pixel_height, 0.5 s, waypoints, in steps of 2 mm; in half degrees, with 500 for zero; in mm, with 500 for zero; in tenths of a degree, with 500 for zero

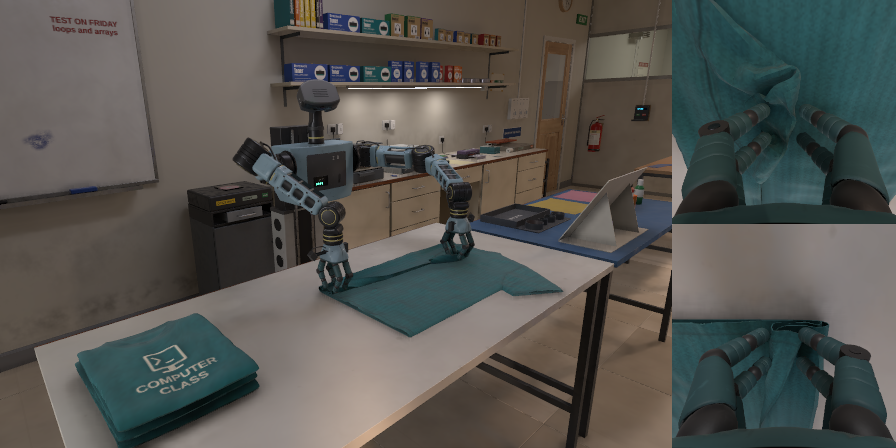R -19 536 1222, 1 100 -1, -64 1 76, 30, tips 18 -23 131, 19 23 131, -19 22 131, -19 -23 131. L 417 531 1463, 1 100 -1, 64 -1 -77, 29, tips 18 23 131, 19 -22 131, -19 -23 131, -19 23 131. Base. Camera 1346, -1 27 96, 100 3 0

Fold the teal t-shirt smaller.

R351289409489500490506t500497500i500504500m500504500r500496500 L474255411478500482506t500503500i500496500m500497500r500503500 B500500500
